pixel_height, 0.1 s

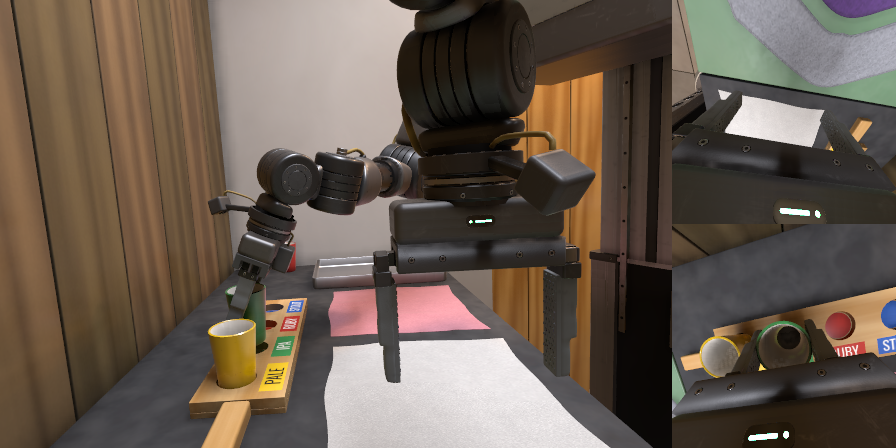R -153 186 563, -41 91 0, 0 0 100, 56. L 94 142 283, 0 100 0, -100 0 4, 110. Base. Camera 266, -1 12 99, 100 7 0

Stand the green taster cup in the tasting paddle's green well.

R241319064500500500492 L472357124 B500500500
